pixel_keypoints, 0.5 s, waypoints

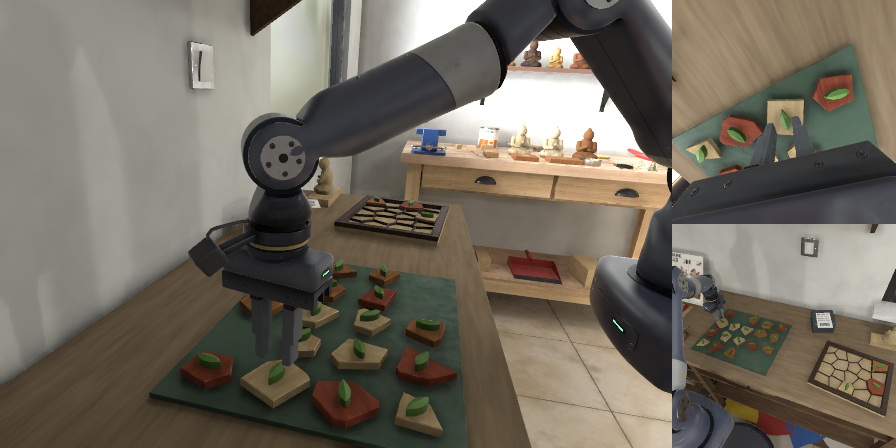R -67 141 479, -5 95 31, -92 -17 37, 24. Base. Camera 344, 5 -95 -30

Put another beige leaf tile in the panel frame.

R442567525457716523425700523 B500500500
